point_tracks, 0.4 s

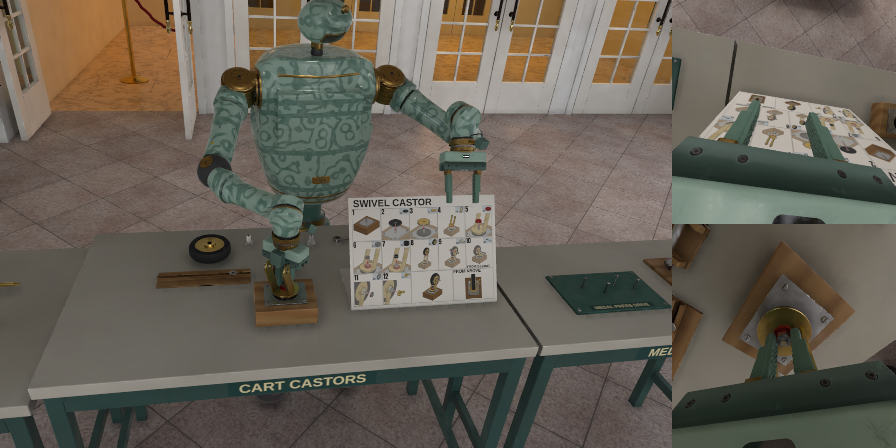R -132 152 1334, -7 86 51, 87 30 -40, 18. L 330 -66 1341, 0 100 1, -99 0 -12, 60. Base. Camera 902, 6 -86 -50
0: (284.9, 242.6, 1.273)
1: (277.9, 278.9, 1.341)
2: (290.1, 284.1, 1.326)
10: (461.5, 151.5, 1.340)
11: (446.7, 197.6, 1.336)
12: (476.3, 197.7, 1.346)
base: (0.000, 0.000, 0.000)

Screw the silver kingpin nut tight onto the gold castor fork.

0: (284.9, 243.0, 1.272)
1: (275.5, 278.2, 1.344)
2: (292.7, 285.3, 1.323)
10: (461.6, 151.6, 1.340)
11: (446.7, 197.7, 1.336)
12: (476.4, 197.8, 1.346)
